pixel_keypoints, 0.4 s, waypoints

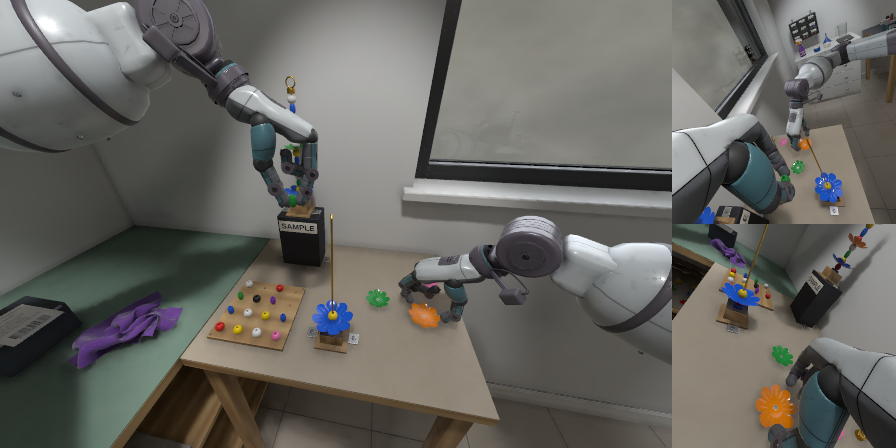R 215 198 531, 0 86 50, -78 -32 54, 40, tips 22 17 145, 22 100 147, 9 54 93. L -75 -49 385, 3 92 39, -97 12 -21, 0, tips 22 -43 153, 24 -71 154, 9 -55 79. Base. Head 10 30. Camera 1266, 0 -87 -50

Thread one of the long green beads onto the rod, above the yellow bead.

R601566500604634496576613503t499500500i500500500m500500501 L487312340483449359497447359t501488497i502512496m500500500 B500500500
